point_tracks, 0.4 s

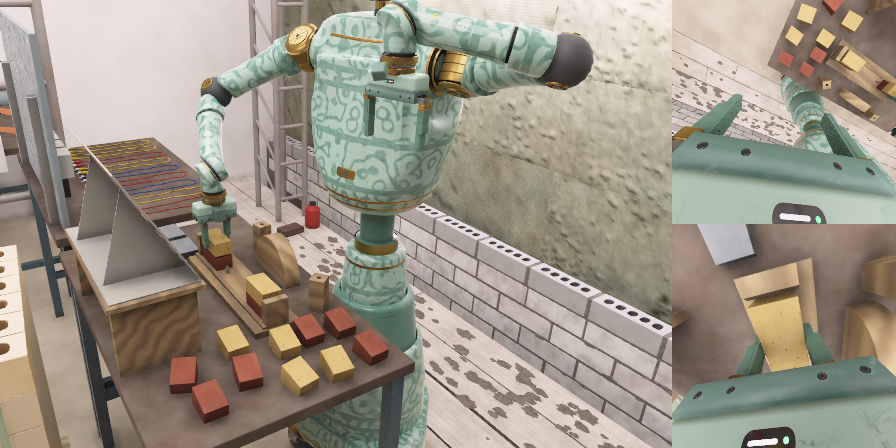R -335 49 1616, -2 91 41, 84 -21 50, 50. L 111 -170 1107, -3 91 41, -75 -29 60, 110. Base. Camera 800, 2 -91 -41
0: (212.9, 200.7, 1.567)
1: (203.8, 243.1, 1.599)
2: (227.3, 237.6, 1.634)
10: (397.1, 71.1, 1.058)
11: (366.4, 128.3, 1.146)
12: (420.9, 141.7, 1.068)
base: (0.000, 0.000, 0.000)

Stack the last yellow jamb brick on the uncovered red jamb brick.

0: (212.8, 202.6, 1.570)
1: (201.1, 245.5, 1.598)
2: (229.6, 238.8, 1.640)
10: (397.2, 71.1, 1.059)
11: (366.5, 128.2, 1.146)
12: (420.9, 141.6, 1.068)
